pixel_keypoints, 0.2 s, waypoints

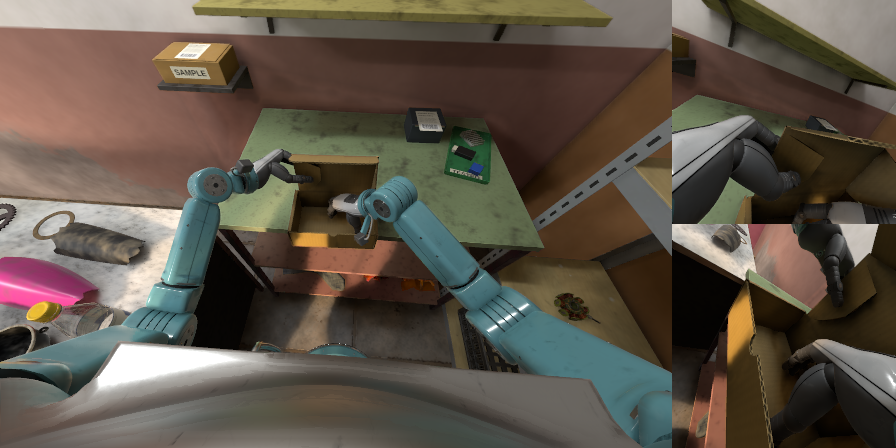R 25 1 623, 0 53 85, -70 -61 38, 85, tips 13 -3 125, 21 97 126, 5 98 124. L -68 -125 560, 89 23 40, 2 84 -53, 3, tips 16 -31 123, 24 -48 124, 5 -50 124. Base. Head 4 57. Camera 1340, 0 -54 -84

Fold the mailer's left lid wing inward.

R512466525525524516496487522t502501500i500500500m499502501 L424396511473426509473419503t500484495i495512494m500506497 B500500500
